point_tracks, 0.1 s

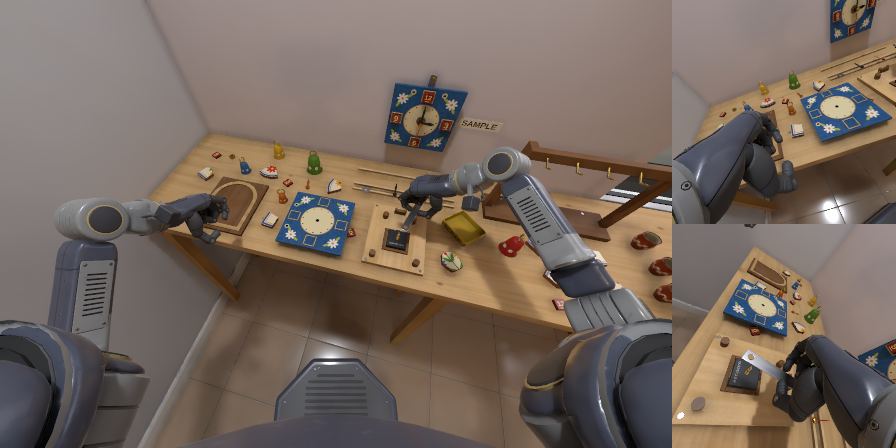R 209 -30 669, -10 61 79, -85 -47 26, 6, tips 18 32 107, 18 61 108, 7 45 64, -10 42 58, -22 42 52. L -269 9 592, 34 54 77, -16 84 -52, 18, tips 17 -24 107, 17 -70 107, 6 -44 74, -10 -40 66, -21 -39 59. Base. Head 0 55. Camera 1487, 0 -57 -82
0: (430.4, 178.5, 0.574)
1: (417.1, 214.0, 0.666)
2: (408.2, 209.7, 0.672)
3: (0.018, 0.032, 0.107)
4: (0.018, 0.061, 0.108)
5: (0.007, 0.045, 0.064)
6: (-0.010, 0.042, 0.058)
7: (-0.022, 0.042, 0.052)
10: (181.3, 195.3, 0.499)
11: (219.3, 233.6, 0.582)
12: (225.5, 220.1, 0.601)
13: (0.017, -0.024, 0.107)
14: (0.017, -0.070, 0.107)
15: (0.006, -0.044, 0.074)
16: (-0.010, -0.040, 0.066)
17: (-0.021, -0.039, 0.059)
base: (0.000, 0.000, 0.000)
head: (-0.002, 0.959)

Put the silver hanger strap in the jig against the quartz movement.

0: (423.0, 179.5, 0.587)
1: (411.7, 212.7, 0.682)
2: (404.7, 210.2, 0.686)
3: (0.018, 0.036, 0.105)
4: (0.019, 0.057, 0.106)
6: (-0.010, 0.041, 0.058)
10: (181.2, 195.4, 0.499)
11: (219.3, 233.7, 0.581)
12: (225.6, 220.2, 0.601)
15: (0.006, -0.043, 0.074)
